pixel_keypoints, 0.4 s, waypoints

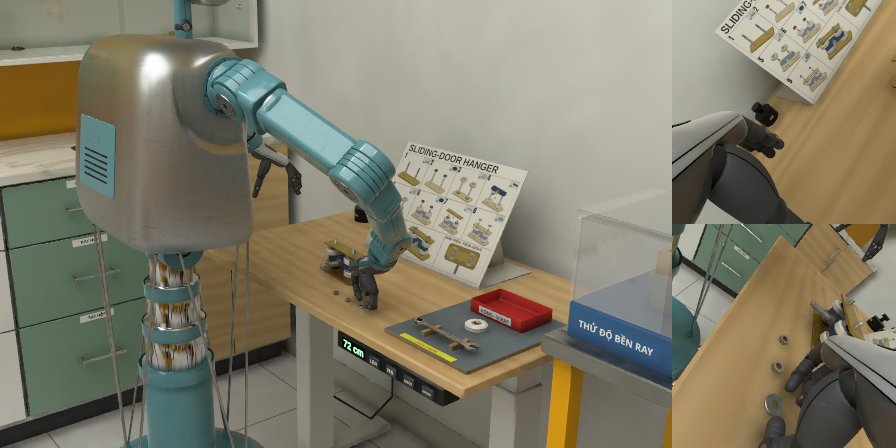R 63 183 1877, 0 95 31, -36 -29 89, 19, tips 17 23 106, 17 70 108, 6 44 74. L -160 -87 2256, 0 95 31, -96 9 -27, 96, tips 15 12 123, 21 -106 124, 4 -106 125. Base. Camera 749, 0 -95 -31

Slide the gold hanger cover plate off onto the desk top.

R566500482564582481565572483t500500500i501500500m500500500 L439386500 B500500500
